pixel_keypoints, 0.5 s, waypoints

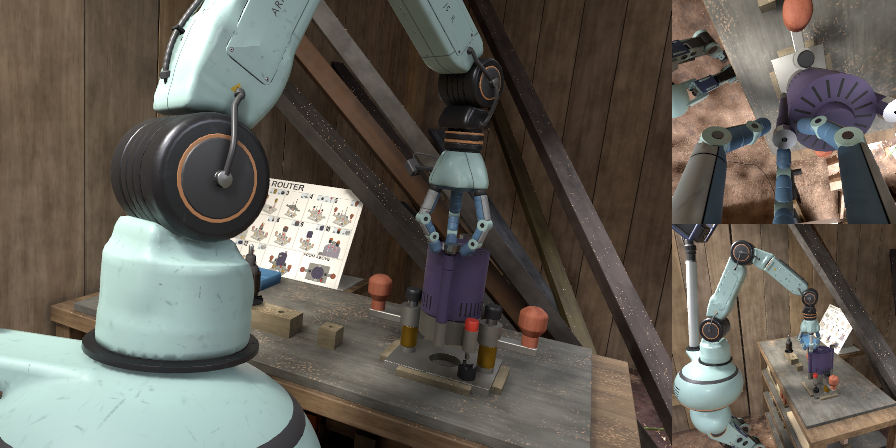R 185 33 842, -8 98 18, 95 2 31, 35, tips 0 -26 147, 22 13 147, -22 12 146. Base. Camera 422, 9 -98 -18

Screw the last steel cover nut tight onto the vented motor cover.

R622418500614535475612523524t500500500i500500500m500500500
